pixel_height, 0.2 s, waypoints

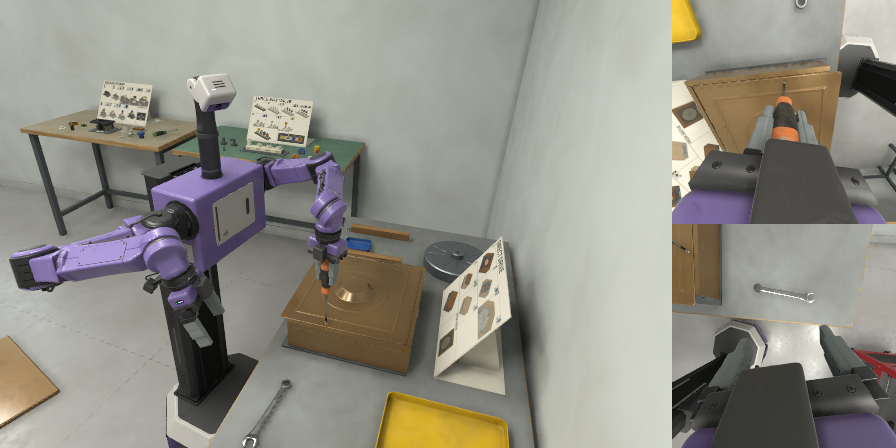R -260 667 747, 37 93 -1, -3 0 -100, 94. L -2 684 969, 0 100 1, -84 0 55, 30. Base. Camera 941, 2 47 88, 100 -3 0

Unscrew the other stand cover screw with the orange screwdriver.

R210324274500500500501 L326277252500480500470 B500500500
